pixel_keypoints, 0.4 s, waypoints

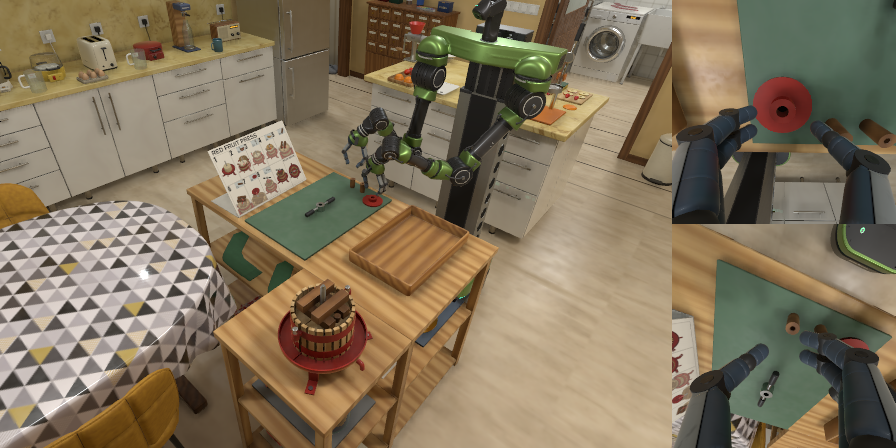R 79 -281 1955, -17 84 51, 96 27 -12, 33, tips 0 -26 145, 12 25 146, -12 24 146. L 164 -156 1883, -3 80 60, -69 -45 56, 58, tips 0 38 146, 12 -37 147, -12 -37 147. Base. Camera 1844, 2 -80 -60

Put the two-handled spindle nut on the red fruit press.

R521370500512405499521408500t500500500i500500500m500500500 L537422514529453511541461515t500492500i500508500m500508500 B500500500
